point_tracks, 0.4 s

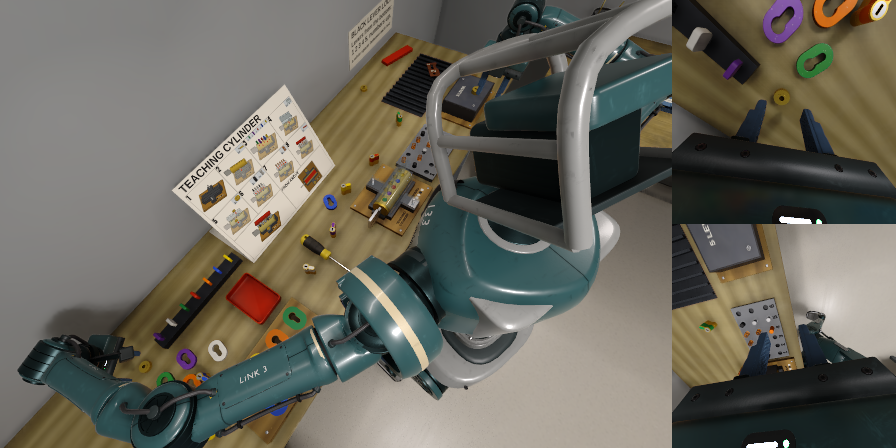R 426 -366 843, 6 46 89, 82 48 -31, 40. L -487 337 713, 7 47 88, -4 88 -47, 48. Base. Camera 823, -7 -46 -88
0: (507.1, 49.7, 0.737)
1: (477.5, 87.7, 0.852)
2: (498.5, 95.2, 0.834)
10: (88.0, 362.7, 0.607)
11: (122.8, 382.2, 0.697)
12: (133.1, 350.5, 0.729)
base: (0.000, 0.000, 0.000)

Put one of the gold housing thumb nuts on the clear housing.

10: (92.7, 362.5, 0.618)
11: (127.1, 379.3, 0.710)
12: (135.6, 352.7, 0.737)
